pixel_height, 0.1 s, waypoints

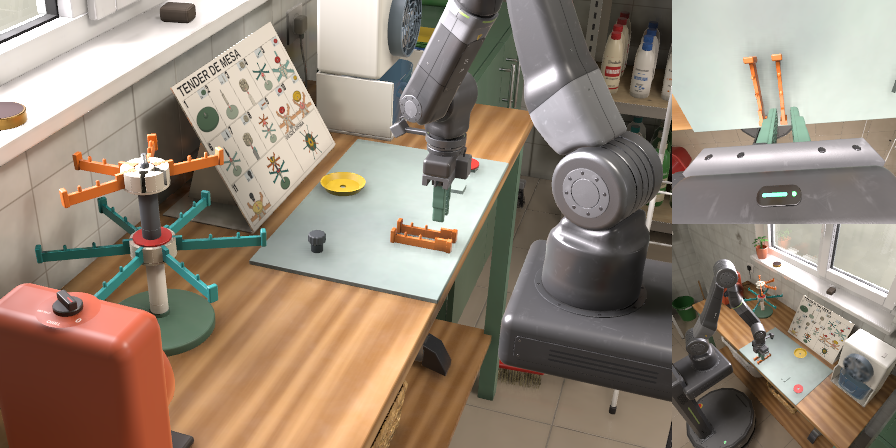R 191 794 1474, 0 100 0, 36 0 93, 18. Base. Camera 859, 0 49 87, 100 -1 0

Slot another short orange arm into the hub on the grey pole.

R439211065 B499499500
